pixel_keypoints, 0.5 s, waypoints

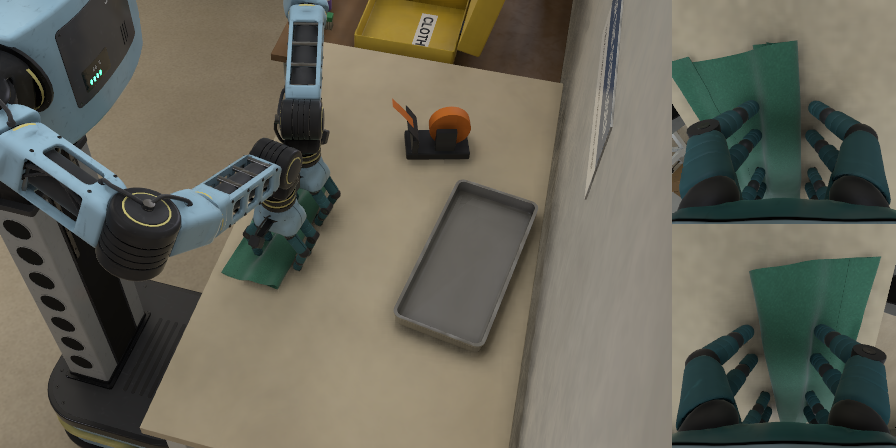R -95 45 1427, 0 64 77, -91 -32 27, 62, tips 19 -39 131, 19 39 131, -19 39 131, -19 -39 131. L -55 -32 1490, 1 63 77, 91 31 -26, 50, tips 19 33 131, 19 -34 131, -19 -34 131, -19 34 131. Base. Camera 1145, 0 -64 -77

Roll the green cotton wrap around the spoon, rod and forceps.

R442471500462545502430527498t500509500i500491500m500491500r500509500 L467406500483480502457466499t500491500i500509500m500509500r500491500 B500500500
